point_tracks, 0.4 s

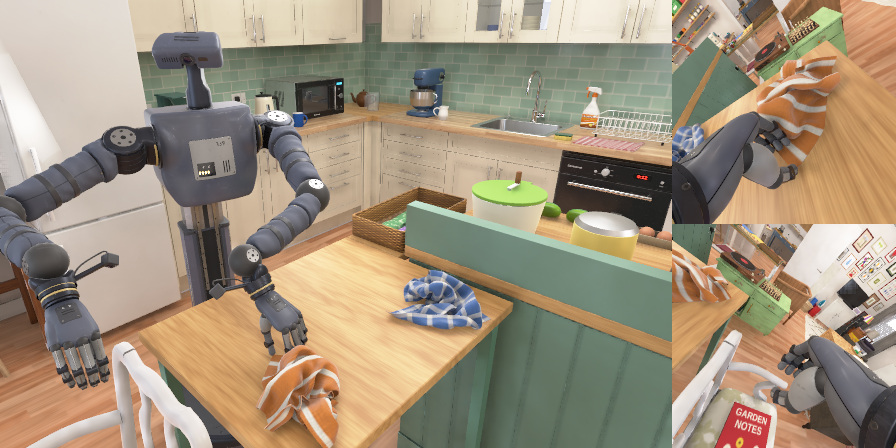R -430 266 805, 13 95 27, 64 12 -76, 29, tips 15 25 124, 21 69 125, 4 69 125, -12 69 122, -28 71 109. L -125 289 998, 0 93 36, -82 -20 53, 31, tips 15 -24 125, 21 -69 126, 4 -70 125, -12 -70 122, -27 -72 109. Base. Camera 679, -2 -92 -40
0: (77.1, 310.4, 0.773)
1: (93.0, 365.7, 0.824)
2: (99.3, 375.8, 0.787)
3: (0.015, 0.025, 0.124)
4: (0.021, 0.069, 0.125)
5: (0.004, 0.069, 0.125)
6: (-0.012, 0.069, 0.122)
7: (-0.028, 0.071, 0.109)
10: (276.5, 305.8, 0.955)
11: (270.4, 348.6, 1.011)
12: (287.5, 356.7, 0.984)
13: (0.015, -0.024, 0.125)
14: (0.021, -0.069, 0.126)
15: (0.004, -0.070, 0.125)
16: (-0.012, -0.070, 0.122)
17: (-0.027, -0.072, 0.109)
base: (0.000, 0.000, 0.000)

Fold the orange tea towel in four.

0: (77.0, 310.3, 0.773)
1: (93.1, 365.6, 0.824)
2: (99.3, 375.7, 0.787)
6: (-0.012, 0.068, 0.122)
10: (279.2, 308.1, 0.953)
11: (272.9, 350.9, 1.008)
12: (290.1, 359.1, 0.982)
13: (0.015, -0.024, 0.124)
